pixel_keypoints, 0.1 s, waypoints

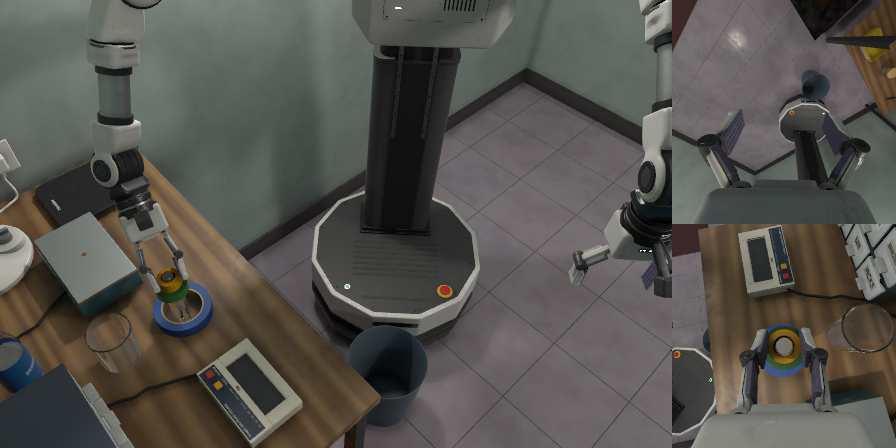R -304 98 1029, 35 92 19, -85 40 -35, 40. L 412 87 852, -1 65 76, -100 -5 3, 96. Camera 973, 1 -65 -76

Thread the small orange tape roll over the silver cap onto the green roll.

R305488500354565504311593496 L805508500733582500811588500
